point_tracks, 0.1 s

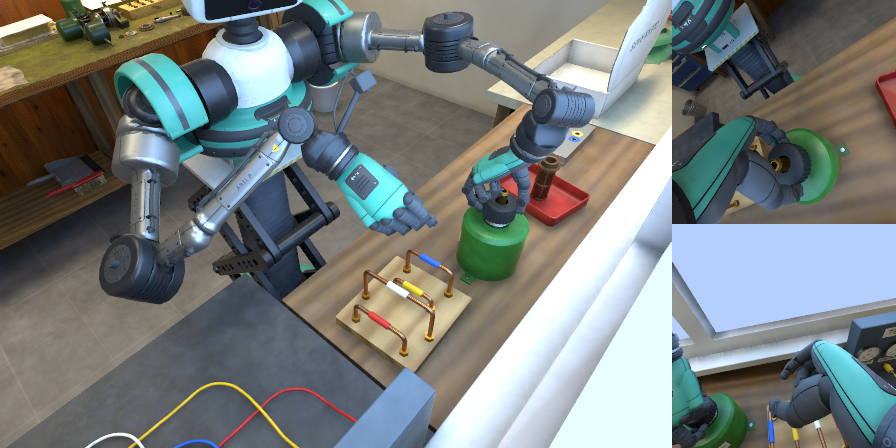R 130 -20 655, 69 31 65, 36 63 -69, 17, tips 15 24 124, 15 70 125, 6 44 74, -10 40 66, -21 39 59. L 298 -35 795, 26 79 55, 77 17 -61, 54, tips 16 -13 125, 24 -82 126, 6 -81 125, -10 -43 56, -22 -42 51. Base. Camera 1544, -6 -72 -69
0: (370.8, 179.3, 0.577)
1: (416.1, 202.1, 0.668)
2: (428.5, 217.2, 0.642)
3: (0.015, 0.024, 0.124)
4: (0.015, 0.070, 0.125)
5: (0.006, 0.044, 0.074)
6: (-0.010, 0.040, 0.066)
7: (-0.021, 0.039, 0.059)
10: (495.1, 145.1, 0.729)
11: (519.9, 206.8, 0.773)
12: (479.2, 200.9, 0.818)
13: (0.016, -0.013, 0.125)
14: (0.024, -0.082, 0.126)
15: (0.006, -0.081, 0.125)
16: (-0.010, -0.043, 0.056)
17: (-0.022, -0.042, 0.051)
base: (0.000, 0.000, 0.000)

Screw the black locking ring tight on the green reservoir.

0: (370.4, 179.4, 0.577)
1: (415.9, 202.2, 0.667)
2: (428.1, 217.2, 0.642)
4: (0.015, 0.069, 0.125)
5: (0.006, 0.043, 0.074)
6: (-0.010, 0.040, 0.065)
10: (494.1, 145.0, 0.728)
11: (520.0, 206.8, 0.771)
12: (478.2, 200.9, 0.818)
13: (0.016, -0.012, 0.124)
14: (0.024, -0.083, 0.126)
15: (0.006, -0.082, 0.125)
16: (-0.011, -0.042, 0.056)
17: (-0.021, -0.041, 0.052)
